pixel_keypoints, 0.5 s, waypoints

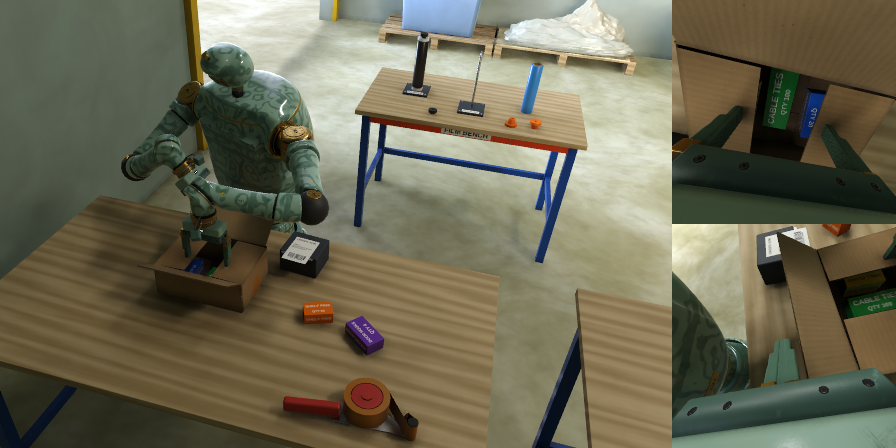R -376 -67 1829, 60 74 30, -28 54 -79, 0. L -360 92 1661, -5 82 56, -96 -20 21, 110. Base. Camera 1149, 5 -82 -57

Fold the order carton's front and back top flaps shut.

R343423469371466470369471470 L368496500350540501395556500 B500500500
